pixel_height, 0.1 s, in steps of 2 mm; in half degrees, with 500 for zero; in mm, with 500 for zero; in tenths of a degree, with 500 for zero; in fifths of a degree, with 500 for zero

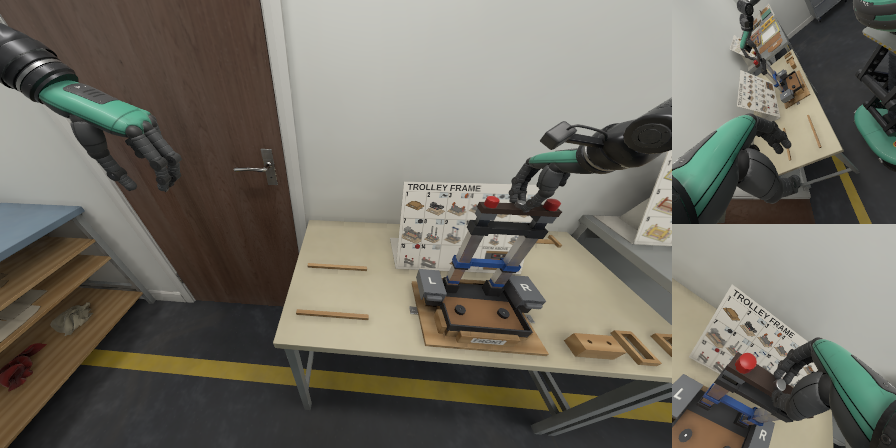R 392 257 398, 1 100 7, 10 -7 99, 15, tips 15 33 124, 24 62 125, 7 63 125, -10 42 56, -22 42 51. L -300 164 319, 0 100 0, -100 0 -8, 38, tips 15 -20 125, 24 -73 125, 7 -74 126, -10 -40 66, -21 -39 60. Base. Head 5 35. Camera 1375, 0 62 79, 100 1 0

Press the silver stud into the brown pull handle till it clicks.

R522201559500500500514t500492500i500508500m500507500r500499503l501499502 L146180606t500501500r500500499l500500500 B500500500
